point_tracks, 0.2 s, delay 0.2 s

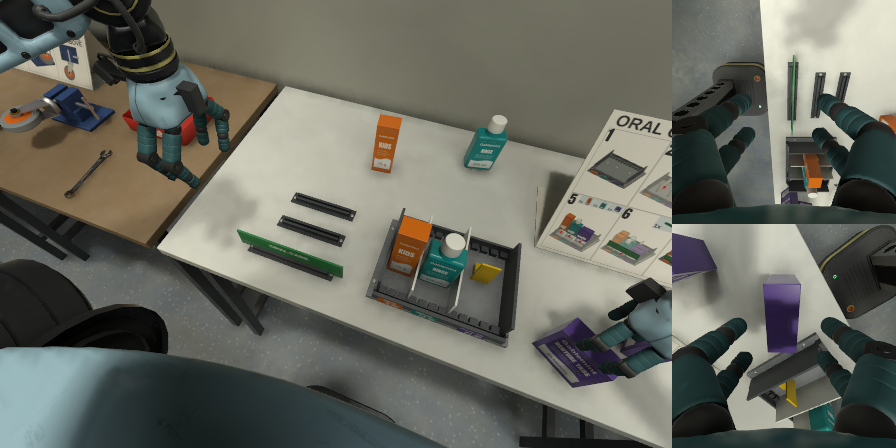R 411 172 469, -1 54 84, -84 45 -29, 65, tips 19 -41 131, 19 41 131, -19 41 131, -19 -40 131. L -198 -95 453, 0 55 84, 38 -78 51, 57, tips 19 37 131, 19 -37 131, -19 -37 131, -19 37 131. Base. Head 22 57. Camera 1483, 0 -54 -84
0: (689.1, 315.4, 0.368)
1: (628.6, 323.0, 0.482)
2: (595.0, 355.5, 0.456)
3: (0.019, -0.041, 0.131)
4: (0.019, 0.041, 0.131)
5: (-0.019, 0.041, 0.131)
6: (-0.019, -0.040, 0.131)
10: (157.4, 78.6, 0.352)
11: (212.3, 139.1, 0.472)
12: (179.8, 175.4, 0.433)
13: (0.019, 0.037, 0.131)
14: (0.019, -0.037, 0.131)
15: (-0.019, -0.037, 0.131)
16: (-0.019, 0.037, 0.131)
base: (0.000, 0.000, 0.000)
head: (0.378, 0.994)

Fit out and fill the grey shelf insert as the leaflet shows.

0: (680.9, 322.1, 0.380)
1: (625.0, 328.4, 0.494)
2: (591.0, 360.1, 0.469)
6: (-0.019, -0.041, 0.131)
10: (157.8, 78.3, 0.353)
11: (212.3, 138.9, 0.473)
12: (180.0, 174.9, 0.434)
